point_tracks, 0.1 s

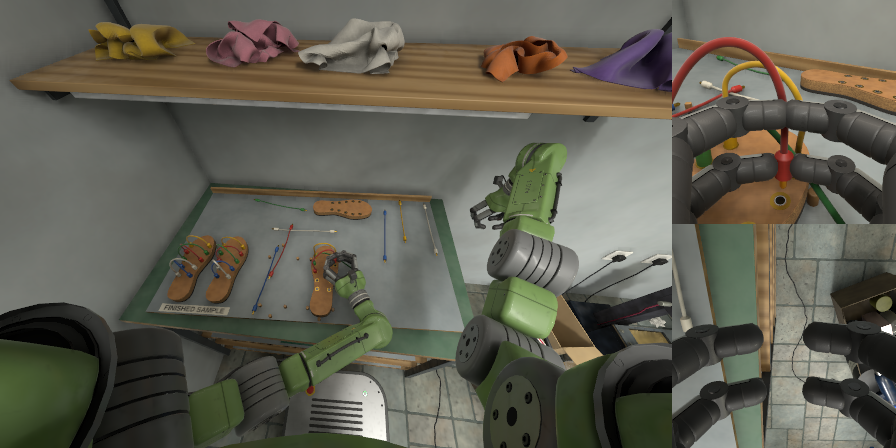R 492 1 737, 0 61 79, 100 5 -4, 21, tips 18 -18 131, 18 18 131, -18 19 131, -18 -19 131. L -6 105 740, -44 -68 58, 90 -35 27, 0, tips 18 5 129, 18 -4 129, -18 -11 131, -18 12 131. Base. Camera 729, 0 -62 -78
0: (506.4, 197.8, 0.642)
1: (478.2, 223.2, 0.738)
2: (490.8, 223.7, 0.736)
3: (0.018, -0.018, 0.131)
4: (0.018, 0.018, 0.131)
5: (-0.018, 0.019, 0.131)
6: (-0.018, -0.019, 0.131)
10: (350.6, 285.5, 0.670)
11: (335.8, 253.6, 0.742)
12: (330.4, 255.9, 0.737)
13: (0.018, 0.005, 0.129)
14: (0.018, -0.004, 0.129)
15: (-0.018, -0.011, 0.131)
16: (-0.018, 0.012, 0.131)
base: (0.000, 0.000, 0.000)

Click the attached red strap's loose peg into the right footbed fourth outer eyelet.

0: (506.4, 197.8, 0.642)
1: (478.1, 223.1, 0.738)
2: (490.9, 223.7, 0.736)
3: (0.018, -0.019, 0.131)
4: (0.018, 0.019, 0.130)
6: (-0.018, -0.020, 0.131)
10: (350.6, 286.6, 0.671)
11: (335.8, 254.7, 0.744)
12: (330.4, 257.0, 0.738)
13: (0.018, -0.012, 0.116)
14: (0.018, 0.022, 0.107)
15: (-0.018, 0.018, 0.108)
16: (-0.018, -0.017, 0.108)
